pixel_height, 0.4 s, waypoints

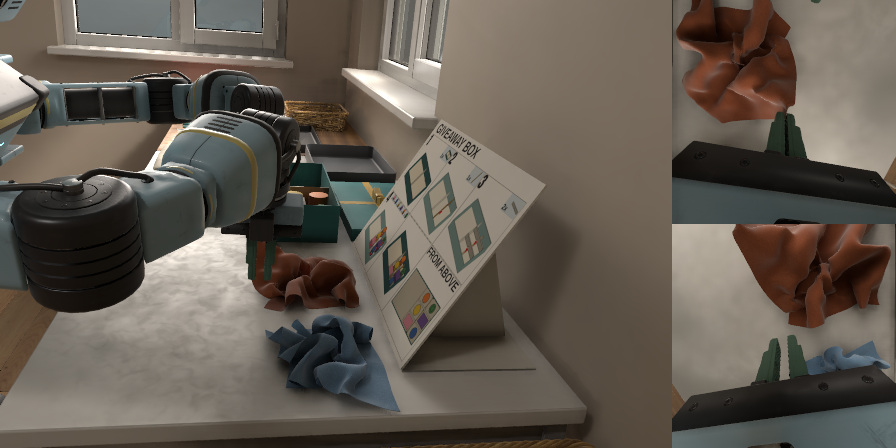R -87 371 767, -4 99 16, 100 2 9, 12. L -116 364 917, 2 98 -20, -99 -1 -14, 2. Base. Camera 444, 3 35 94, 100 -7 0

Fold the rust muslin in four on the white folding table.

R268279049488524500513 L253228079500500500501 B500500500
